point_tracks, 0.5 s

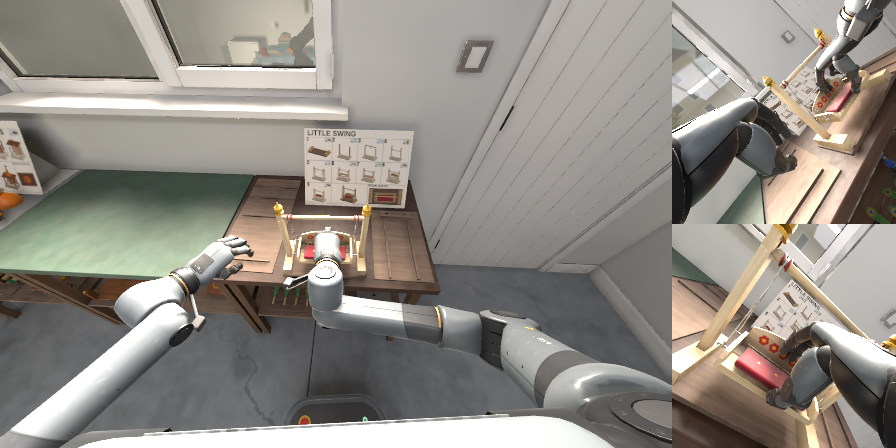R -34 79 683, 2 26 97, 1 -97 26, 58, tips 17 9 124, 27 84 125, 6 84 125, -13 40 66. L -254 97 608, 19 13 97, -49 87 -2, 26, tips 17 -26 123, 25 -68 125, 6 -68 125, -14 -68 121. Base. Camera 1417, 0 -67 -74
0: (320.5, 242.1, 0.567)
1: (323.5, 261.9, 0.673)
2: (324.0, 236.3, 0.694)
3: (0.017, 0.009, 0.124)
4: (0.027, 0.084, 0.125)
5: (0.006, 0.084, 0.125)
6: (-0.013, 0.040, 0.066)
10: (208.9, 259.9, 0.491)
11: (237.4, 266.0, 0.608)
12: (245.8, 251.2, 0.609)
13: (0.017, -0.026, 0.123)
14: (0.025, -0.068, 0.125)
15: (0.006, -0.068, 0.125)
16: (-0.014, -0.068, 0.121)
base: (0.000, 0.000, 0.000)

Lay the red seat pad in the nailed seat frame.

0: (320.7, 245.9, 0.561)
1: (323.3, 261.1, 0.673)
2: (323.8, 235.0, 0.685)
4: (0.027, 0.085, 0.125)
10: (209.0, 260.0, 0.491)
11: (237.4, 266.1, 0.608)
12: (245.9, 251.2, 0.609)
13: (0.017, -0.025, 0.124)
14: (0.026, -0.069, 0.125)
15: (0.006, -0.068, 0.124)
16: (-0.015, -0.068, 0.121)
